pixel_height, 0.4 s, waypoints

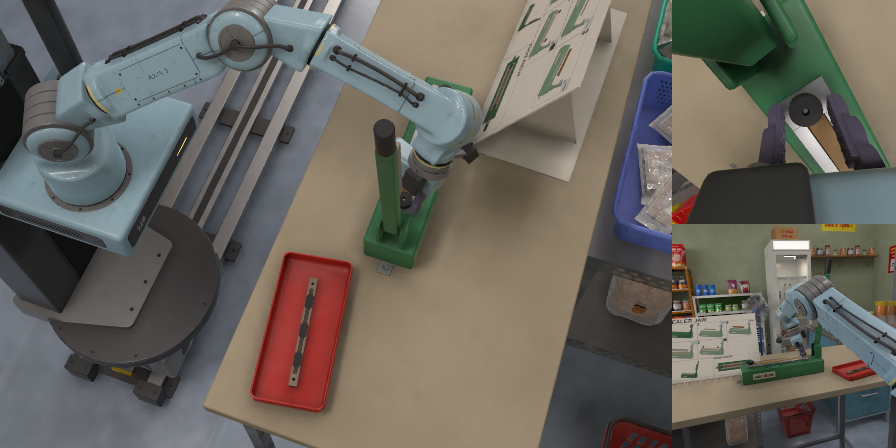R 92 1237 674, -23 94 -24, -73 0 69, 37. Base. Camera 1329, -3 89 46, 100 3 0

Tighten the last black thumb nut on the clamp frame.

R414195093499397500500 B500500500
